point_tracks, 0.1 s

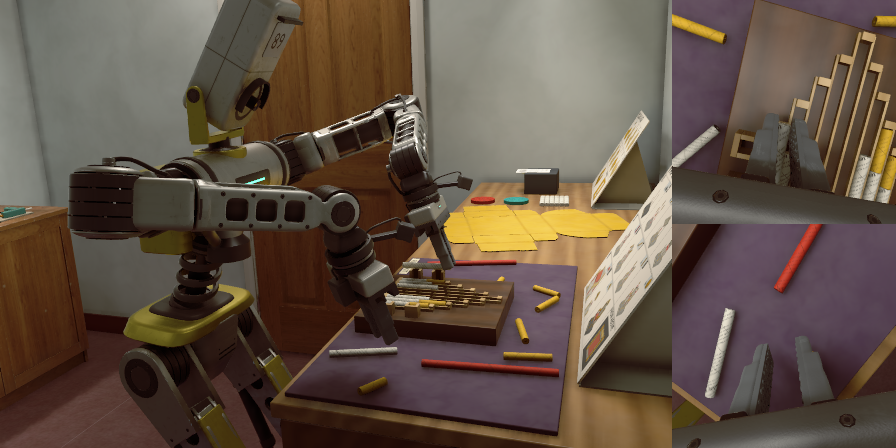R 71 159 946, 36 86 36, 44 18 -88, 21. L 216 72 1232, 38 92 10, -36 24 -90, 11. Base. Camera 457, -6 -97 -23
0: (354.4, 262.8, 0.902)
1: (375.9, 325.9, 0.964)
2: (390.2, 335.2, 0.927)
10: (424.1, 203.1, 1.220)
11: (445.1, 263.0, 1.218)
12: (448.4, 258.2, 1.246)
base: (0.000, 0.000, 0.000)

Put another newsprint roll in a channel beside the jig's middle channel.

0: (343.4, 282.6, 0.869)
1: (362.5, 346.2, 0.934)
2: (380.3, 355.2, 0.901)
10: (418.8, 210.5, 1.193)
11: (440.4, 271.8, 1.190)
12: (443.8, 267.1, 1.216)
